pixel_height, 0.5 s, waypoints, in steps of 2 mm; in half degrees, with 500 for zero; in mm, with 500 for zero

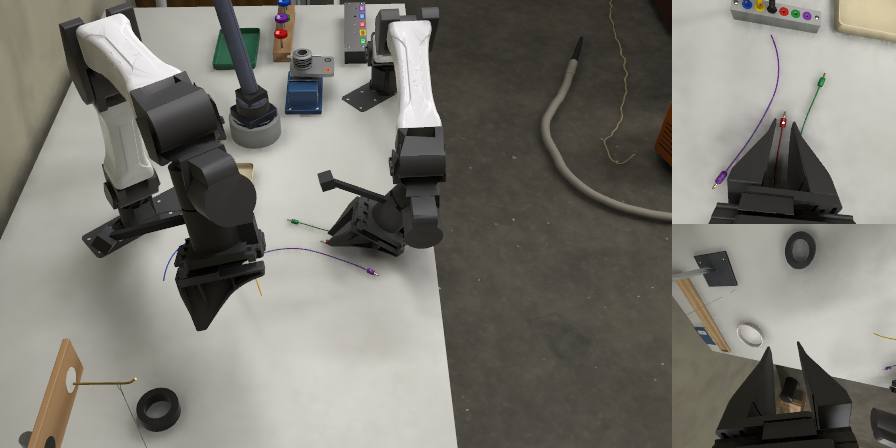R -179 701 533, 17 93 -34, -8 35 93, 34. L -22 883 832, -56 82 6, 10 0 100, 20. Camera 1701, -1 72 70, 100 2 0

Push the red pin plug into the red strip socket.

R201313500501500500500 L332237407500500500499
